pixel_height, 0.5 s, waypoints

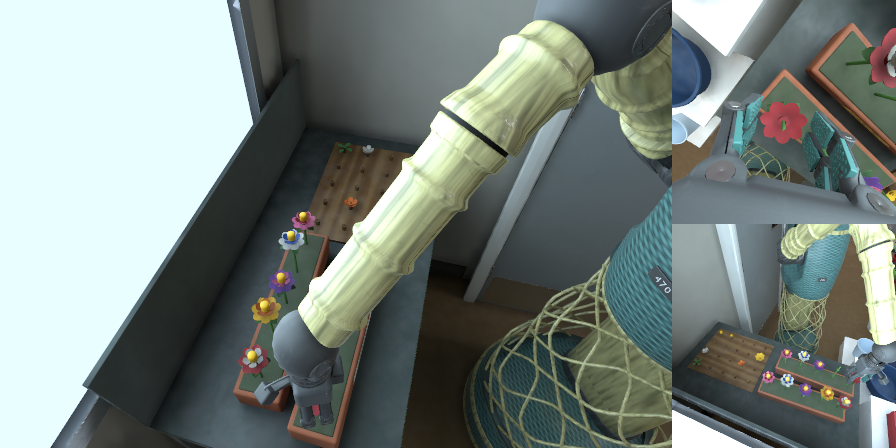R -51 734 212, -1 100 0, -17 0 98, 65. Base. Camera 912, -1 78 63, 100 2 0

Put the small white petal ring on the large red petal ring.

R316356249500503500483
